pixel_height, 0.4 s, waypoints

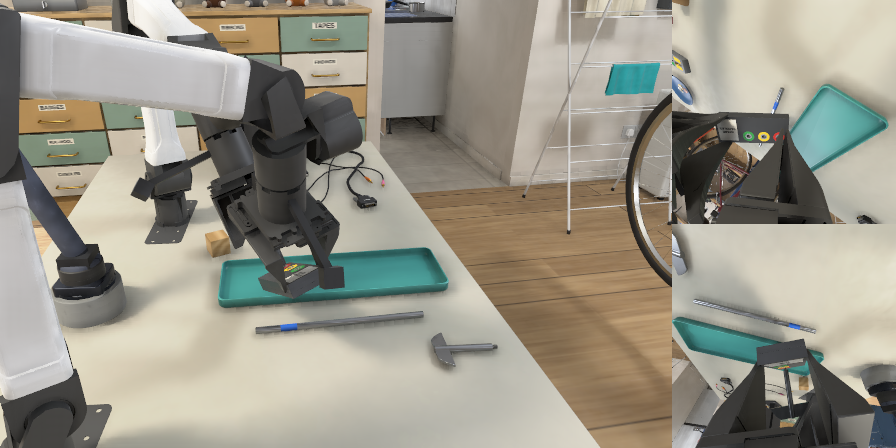R -44 358 556, -5 92 39, -82 18 -54, 54. L -144 354 641, 38 88 -28, -28 40 87, 3. Camera 477, 0 46 89, 100 0 0

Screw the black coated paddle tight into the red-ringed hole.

R301274119500500500490 L239235115528562480497
